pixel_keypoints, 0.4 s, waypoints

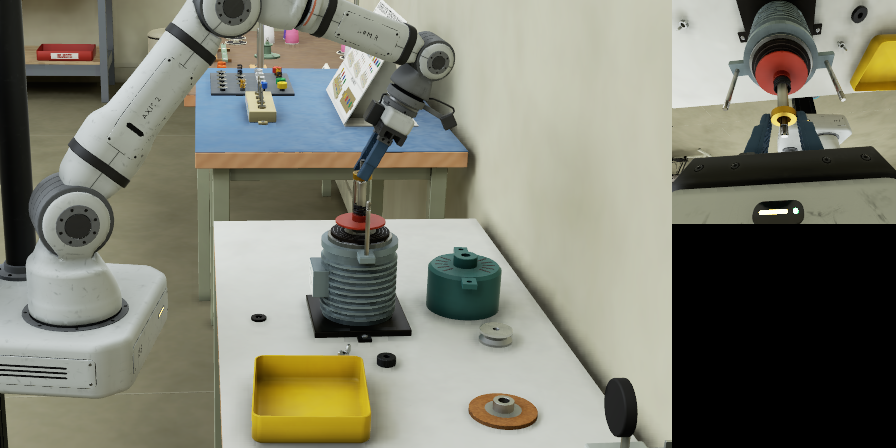R 48 -94 1932, -49 84 23, 11 32 -94, 33. Base. Camera 1531, 3 -95 -32

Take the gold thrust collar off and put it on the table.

R554285479517373477520382482 B500500499
